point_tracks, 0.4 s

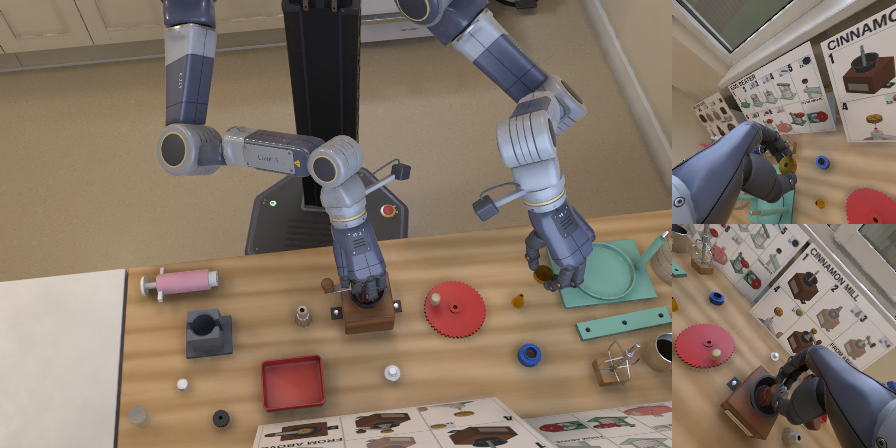R 55 97 1105, 2 52 86, 33 81 -49, 15, tips 15 31 124, 24 61 125, 6 61 125, -10 40 65, -21 39 58. L 322 75 984, 2 52 85, -64 -65 41, 21, tips 15 -29 124, 24 -65 125, 7 -65 125, -11 -43 56, -22 -42 51. Base. Camera 1929, -2 -52 -85
0: (368.3, 245.0, 1.003)
1: (362.9, 270.2, 1.114)
2: (369.9, 287.1, 1.097)
3: (0.015, 0.031, 0.124)
4: (0.024, 0.061, 0.125)
5: (0.006, 0.061, 0.125)
6: (-0.010, 0.040, 0.065)
7: (-0.021, 0.039, 0.058)
10: (565.5, 231.9, 0.881)
11: (532.8, 262.3, 0.992)
12: (553.1, 280.2, 0.975)
13: (0.015, -0.029, 0.124)
14: (0.024, -0.065, 0.125)
15: (0.007, -0.065, 0.125)
16: (-0.011, -0.043, 0.056)
17: (-0.022, -0.042, 0.051)
base: (0.000, 0.000, 0.000)

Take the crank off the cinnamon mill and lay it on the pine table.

0: (368.7, 238.7, 0.986)
1: (364.7, 268.5, 1.094)
2: (368.8, 278.3, 1.084)
3: (0.017, 0.048, 0.119)
4: (0.023, 0.054, 0.123)
5: (0.005, 0.052, 0.122)
6: (-0.010, 0.040, 0.061)
7: (-0.020, 0.040, 0.055)
10: (565.4, 231.6, 0.881)
11: (536.5, 265.4, 0.989)
12: (549.2, 276.5, 0.978)
13: (0.016, -0.040, 0.121)
14: (0.022, -0.059, 0.123)
15: (0.006, -0.060, 0.123)
16: (-0.011, -0.043, 0.055)
17: (-0.021, -0.041, 0.051)
